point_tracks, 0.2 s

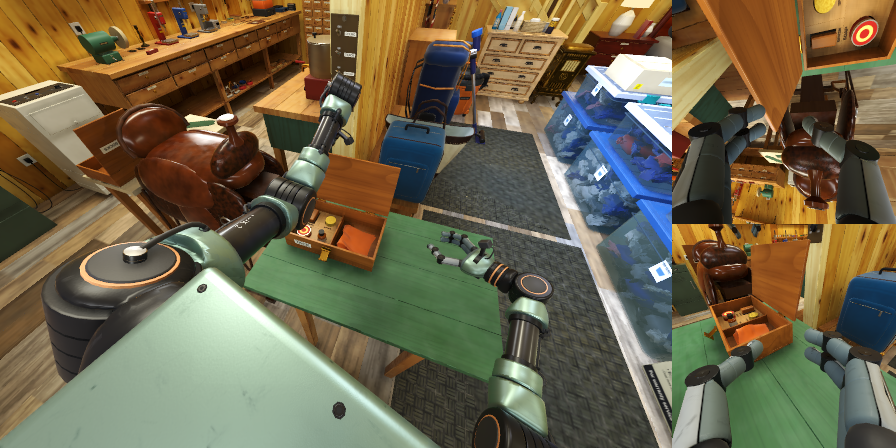R 315 56 682, -56 -43 70, 81 -44 38, 46, tips 0 -32 145, 12 30 146, -12 31 147. L -50 -259 775, -30 30 91, -59 68 -42, 40, tips 0 29 146, 12 -28 147, -12 -28 147. Base. Camera 756, 0 -64 -77
0: (478.5, 263.7, 0.597)
1: (431.5, 246.7, 0.669)
2: (445.3, 236.5, 0.694)
3: (0.000, -0.032, 0.145)
4: (0.012, 0.030, 0.146)
5: (-0.012, 0.031, 0.147)
10: (330.3, 123.9, 0.667)
11: (315.0, 152.9, 0.763)
12: (325.8, 143.4, 0.788)
13: (0.000, 0.029, 0.146)
14: (0.012, -0.028, 0.147)
15: (-0.012, -0.028, 0.147)
base: (0.000, 0.000, 0.000)

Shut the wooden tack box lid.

0: (478.5, 263.8, 0.598)
1: (431.5, 246.8, 0.669)
2: (445.4, 236.5, 0.694)
3: (0.000, -0.033, 0.145)
4: (0.012, 0.031, 0.147)
10: (341.5, 119.5, 0.673)
11: (327.4, 148.6, 0.775)
12: (334.5, 136.2, 0.795)
13: (0.000, 0.030, 0.146)
14: (0.012, -0.029, 0.147)
